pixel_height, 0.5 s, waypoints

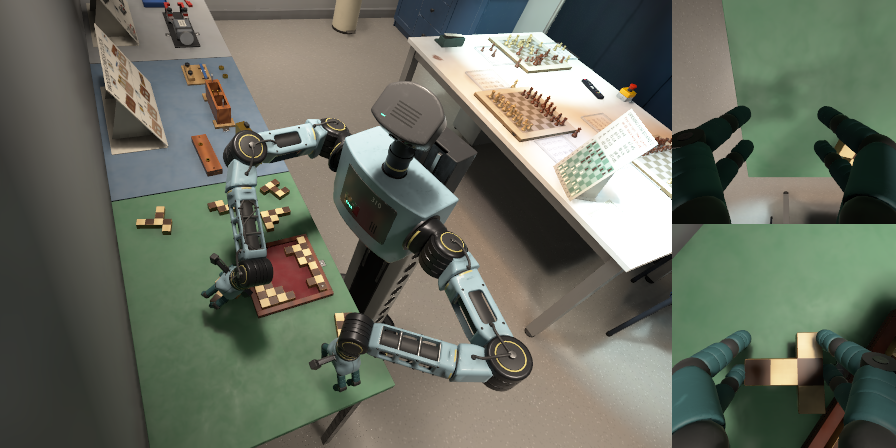R -141 1031 577, -46 85 25, 49 1 87, 58, tips 19 -37 131, 19 37 131, -19 44 131, -19 -45 131. L 190 1010 365, 0 100 0, -40 0 91, 59, tips 19 38 131, 19 -37 131, -19 -38 131, -19 38 131. Base. Camera 1101, 14 76 63, 98 -18 0

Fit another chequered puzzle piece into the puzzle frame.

R259281076501611499501t500500500i500501500m500482499r500519499 L336369091500500500501t500500500i500500500m500500500r500500500 B500500500
